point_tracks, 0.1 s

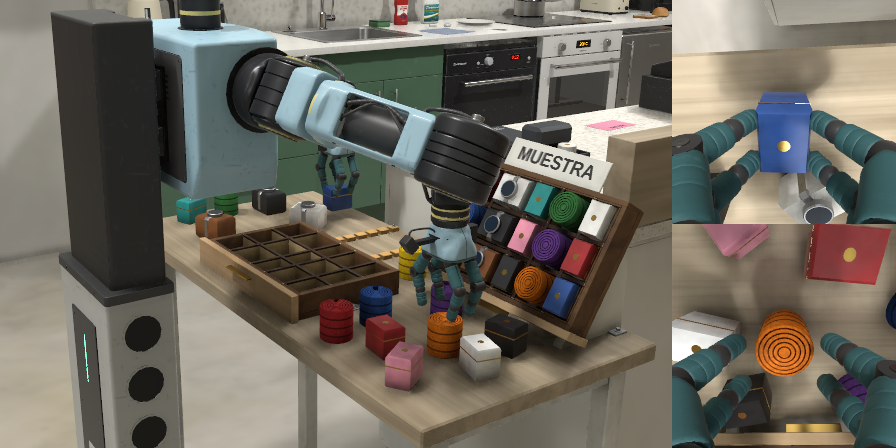R 174 125 1445, -1 95 32, -55 -27 79, 55, tips 19 -36 131, 19 35 131, -19 35 131, -19 -35 131. L 4 -86 2118, -1 95 32, 51 28 -81, 33, tips 19 25 130, 19 -25 131, -19 -25 131, -19 25 130. Base. Camera 662, 1 -95 -32
0: (448.4, 230.0, 1.407)
1: (460.3, 309.6, 1.415)
2: (429.7, 293.8, 1.474)
3: (0.019, -0.036, 0.131)
4: (0.019, 0.035, 0.131)
5: (-0.019, 0.035, 0.131)
6: (-0.019, -0.035, 0.131)
10: (336.9, 135.4, 2.079)
11: (342.5, 188.7, 2.096)
12: (330.8, 183.0, 2.140)
13: (0.019, 0.025, 0.130)
14: (0.019, -0.025, 0.131)
15: (-0.019, -0.025, 0.131)
16: (-0.019, 0.025, 0.130)
base: (0.000, 0.000, 0.000)

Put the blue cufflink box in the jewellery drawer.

0: (448.3, 229.9, 1.407)
1: (460.3, 309.6, 1.415)
2: (429.5, 293.7, 1.474)
4: (0.019, 0.036, 0.131)
5: (-0.019, 0.036, 0.131)
6: (-0.019, -0.036, 0.131)
10: (335.8, 117.8, 2.035)
11: (339.8, 171.7, 2.058)
12: (331.1, 167.7, 2.089)
13: (0.019, 0.005, 0.123)
14: (0.019, 0.009, 0.115)
15: (-0.019, 0.008, 0.116)
16: (-0.019, -0.007, 0.116)
